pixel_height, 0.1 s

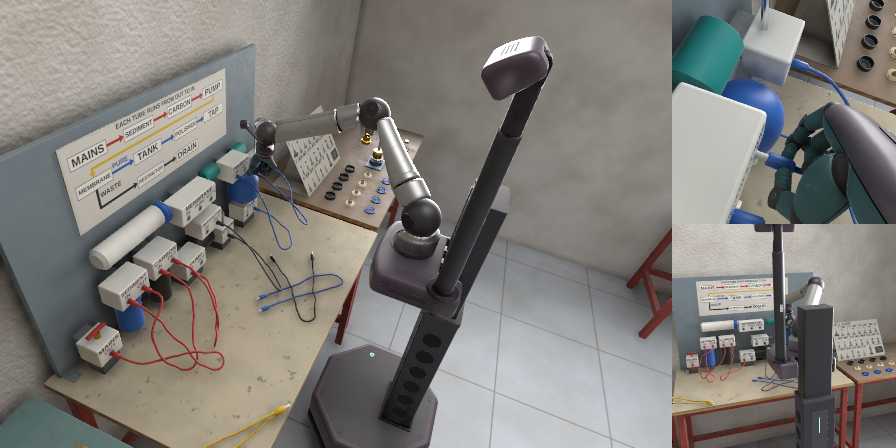R -187 886 1355, -44 88 -15, 39 34 85, 1, tips 18 36 105, 19 57 107, 6 45 62, -10 43 56, -22 42 51. Base. Camera 1161, 9 62 78, 99 -14 0

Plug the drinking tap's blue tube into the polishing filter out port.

R250174277500499500499t505529479i506473476m500500500r500500500l500500500 B500500500
